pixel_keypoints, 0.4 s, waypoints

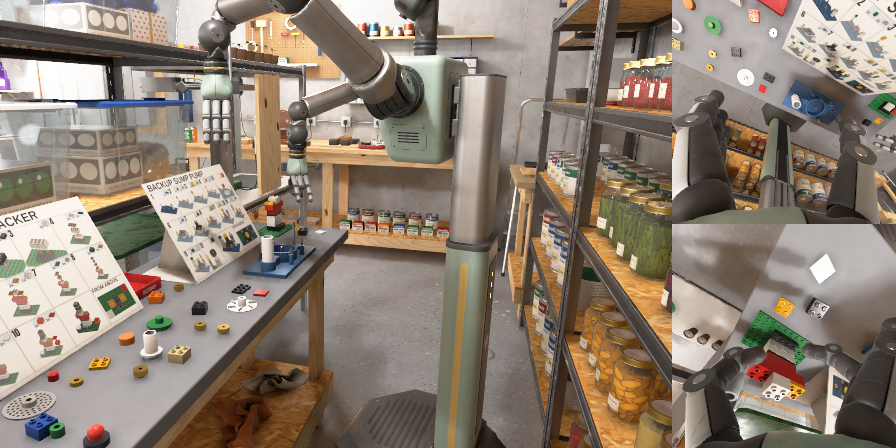R -148 -100 1866, -4 97 24, 38 24 -89, 39, tips 0 -29 129, 23 102 130, 0 27 131, -23 102 130. L -293 -225 1267, 0 97 26, -13 -26 96, 126, tips 0 76 145, 23 -74 147, 0 -74 147, -23 -74 147. Base. Camera 502, 1 -97 -25

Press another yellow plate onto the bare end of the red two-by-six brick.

R463430507463474511460480503t500500501i500501499m500500500r500500500 L381292500386362500381370500 B500500500
